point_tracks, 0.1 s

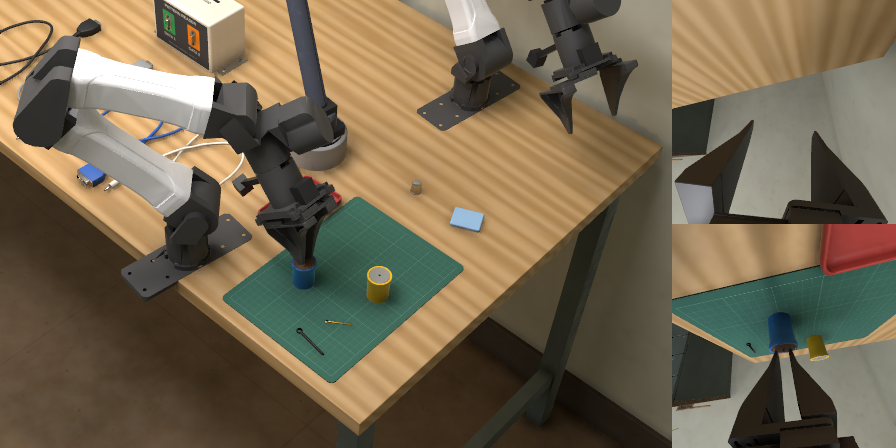R -48 44 1615, 44 85 28, 67 -52 53, 14. L 399 -167 1759, 37 92 13, 92 -38 13, 75. Camera 1256, 5 -69 -72
0: (263.0, 181.7, 1.582)
1: (293.3, 259.8, 1.606)
2: (309.4, 247.2, 1.624)
10: (563.3, 44.9, 1.744)
11: (615.9, 105.8, 1.766)
12: (562.4, 128.0, 1.753)

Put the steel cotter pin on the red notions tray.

0: (263.1, 181.7, 1.582)
1: (296.8, 257.1, 1.610)
2: (306.3, 249.7, 1.621)
